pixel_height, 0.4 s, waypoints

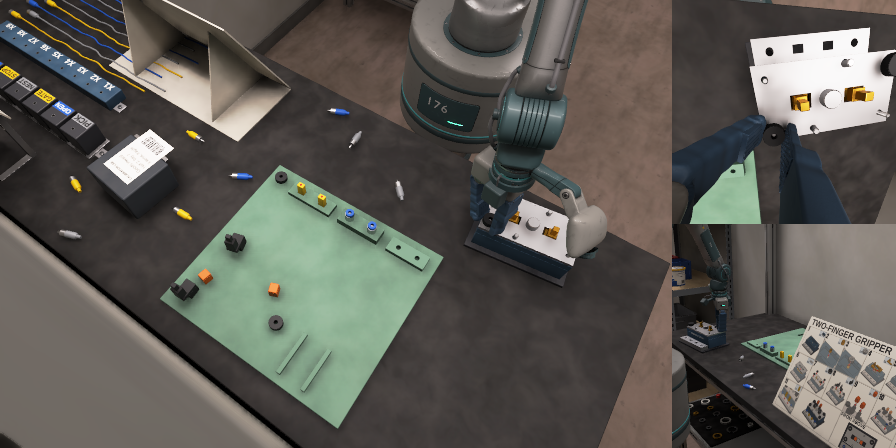R 273 727 403, 8 99 -10, 62 -13 -77, 24. Base. Camera 810, -1 87 49, 100 1 0

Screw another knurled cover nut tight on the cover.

R489224083498599499476
